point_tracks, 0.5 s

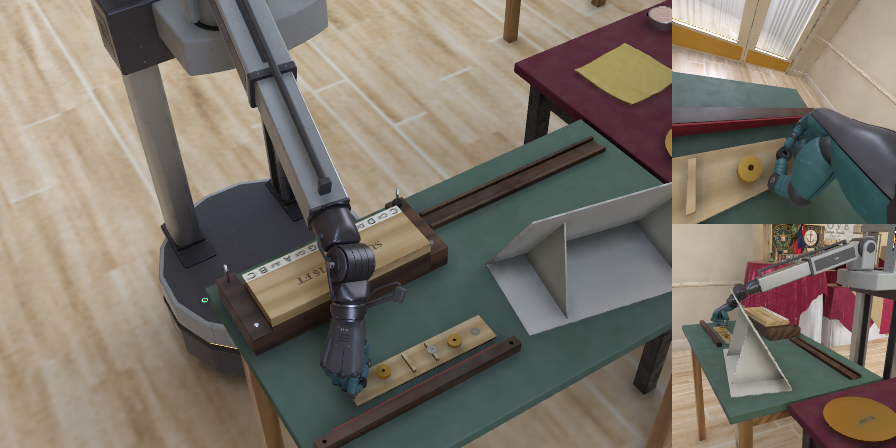R 44 291 1571, 19 72 66, -30 69 -67, 1, tips 18 32 104, 18 62 104, 6 34 81, -8 30 74, -17 31 65. Base. Camera 1334, -7 -70 -71
0: (347.5, 342.1, 1.492)
1: (361.3, 379.6, 1.578)
2: (358.0, 389.1, 1.564)
3: (0.018, 0.032, 0.104)
4: (0.018, 0.062, 0.104)
5: (0.006, 0.034, 0.081)
6: (-0.008, 0.030, 0.074)
7: (-0.017, 0.031, 0.065)
base: (0.000, 0.000, 0.000)

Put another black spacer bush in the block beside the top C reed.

0: (337.0, 319.6, 1.467)
1: (351.6, 359.8, 1.553)
2: (347.8, 368.6, 1.540)
3: (0.017, 0.034, 0.103)
4: (0.018, 0.060, 0.103)
5: (0.007, 0.033, 0.076)
6: (-0.008, 0.029, 0.068)
7: (-0.016, 0.031, 0.062)
